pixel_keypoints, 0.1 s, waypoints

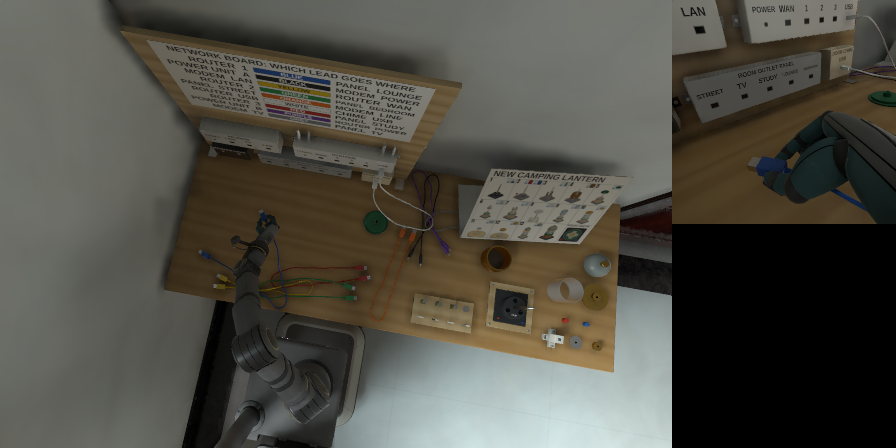R -237 -18 1310, -35 -55 76, 90 -43 9, 4, tips 13 28 103, 13 50 104, 6 38 52. Base. Camera 1356, 1 -19 -98

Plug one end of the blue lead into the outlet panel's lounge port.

R452511502449477504454476503t502516494i503484494m500500500 B500500500
